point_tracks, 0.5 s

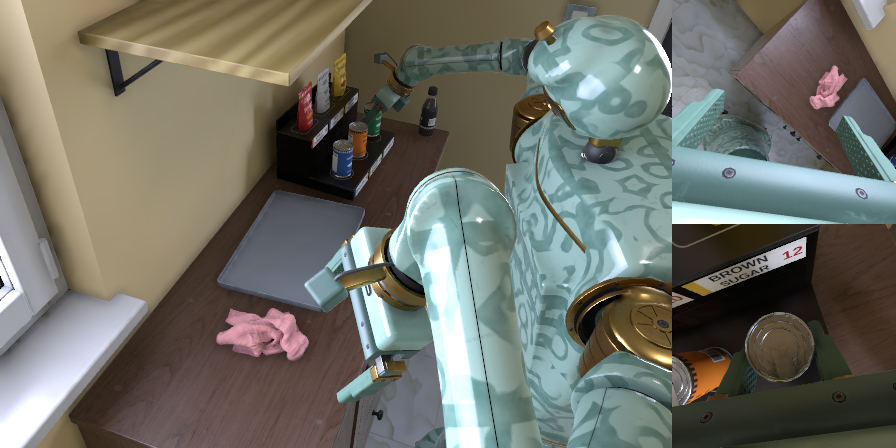R 95 -283 1482, -48 49 73, 51 -52 69, 46. L 3 115 575, -43 55 71, -20 -83 52, 110. Base. Camera 1609, 5 -77 -63
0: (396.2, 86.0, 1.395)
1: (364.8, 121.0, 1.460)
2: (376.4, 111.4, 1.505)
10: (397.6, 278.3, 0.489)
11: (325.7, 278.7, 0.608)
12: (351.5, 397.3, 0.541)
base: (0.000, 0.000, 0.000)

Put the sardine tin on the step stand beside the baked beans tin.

0: (395.9, 88.7, 1.395)
1: (365.5, 122.9, 1.463)
2: (375.3, 114.6, 1.502)
10: (397.9, 278.6, 0.489)
11: (325.9, 278.9, 0.608)
12: (351.7, 397.6, 0.541)
